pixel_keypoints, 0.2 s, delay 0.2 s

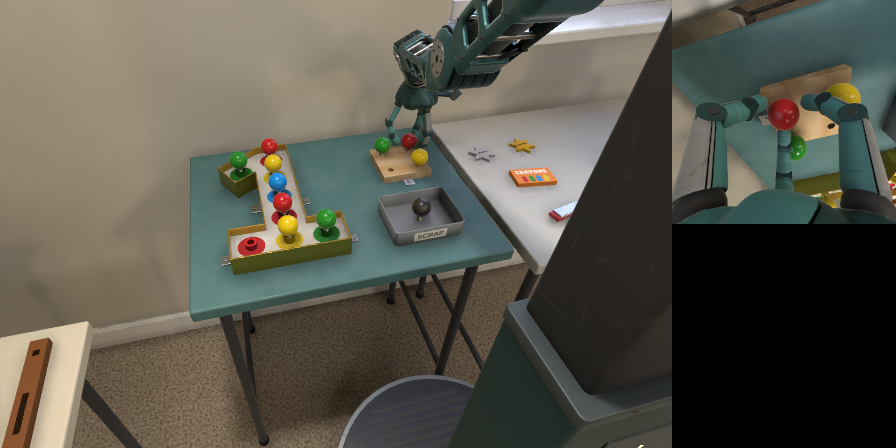R 184 -211 1082, -4 78 62, -51 52 -69, 46, tips 0 -31 152, 27 16 153, -27 16 153. Base. Camera 637, -1 -73 -68

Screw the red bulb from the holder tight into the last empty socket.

R580303500576366496568378504t500504501i495497500m506496500 B500500500
